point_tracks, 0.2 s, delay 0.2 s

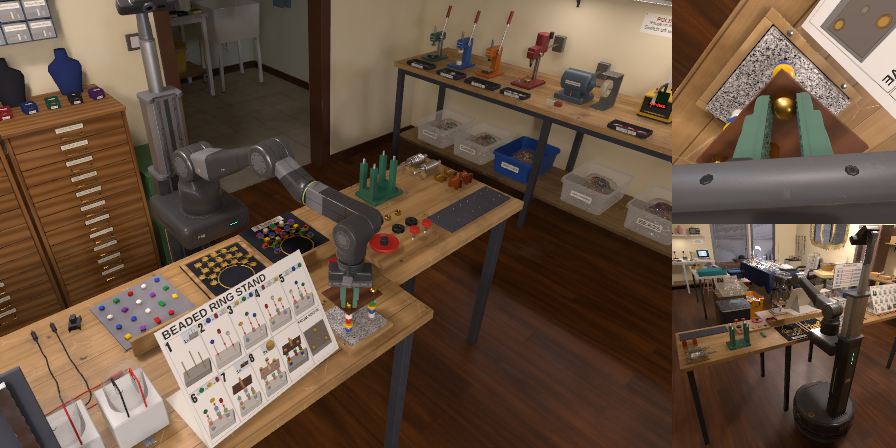R 35 209 1343, -1 83 56, -100 -3 1, 19. Base. Camera 1065, 1 -83 -56
0: (349.6, 266.2, 1.276)
1: (355.6, 301.3, 1.343)
2: (340.9, 300.9, 1.343)
base: (0.000, 0.000, 0.000)

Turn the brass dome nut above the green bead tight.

0: (349.3, 265.8, 1.277)
1: (351.9, 304.4, 1.333)
2: (344.7, 297.4, 1.355)
